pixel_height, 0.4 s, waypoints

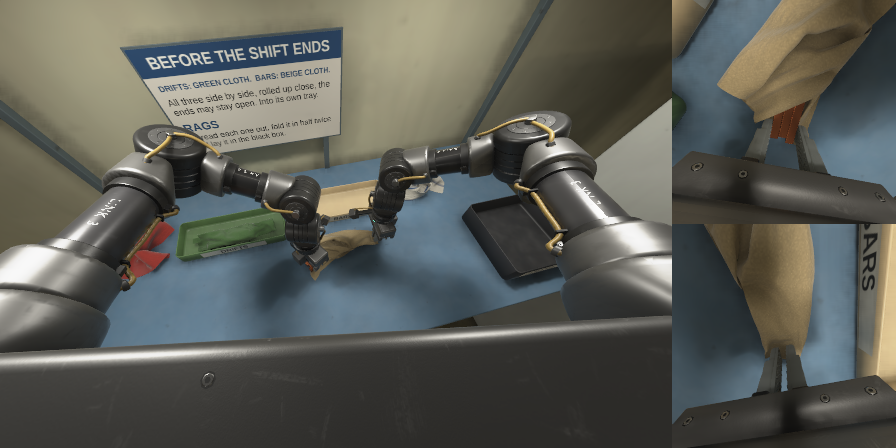R 134 653 370, 0 100 0, -24 0 97, 8. L -75 649 273, 0 100 0, 71 0 -70, 33. Base. Head -3 57. Camera 670, 0 84 54, 100 0 0

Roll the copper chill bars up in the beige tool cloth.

R375236013500500500501 L308264022500500500485 B500500500
